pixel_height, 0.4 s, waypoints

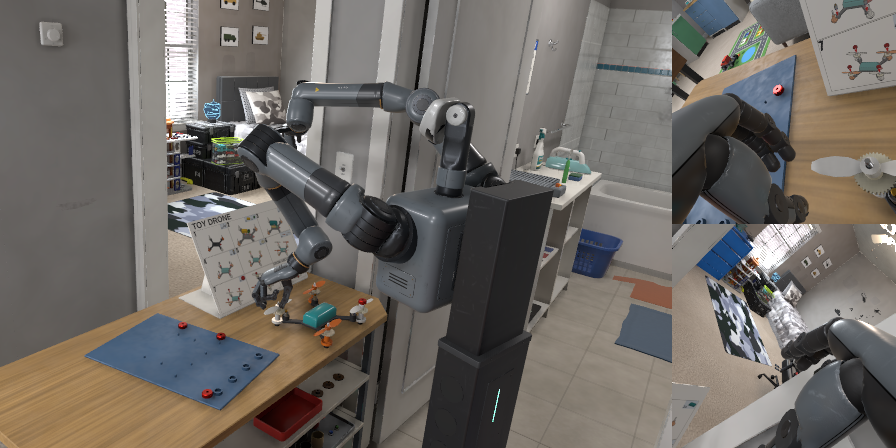R -108 358 1727, 11 90 41, -30 -37 88, 96, tips 17 -13 122, 29 106 123, 6 107 125, -18 107 121. L -116 720 1392, -2 100 2, 100 2 4, 33, tips 17 -22 123, 26 -72 125, 6 -72 124, -13 -40 67. Base. Camera 828, 3 32 95, 100 -8 0

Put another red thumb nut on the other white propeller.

R291151470500500500500t500500500i500500500m500500500r500500500 L223321063500460500499t500500500i500500500m500500500r500500500 B500500500
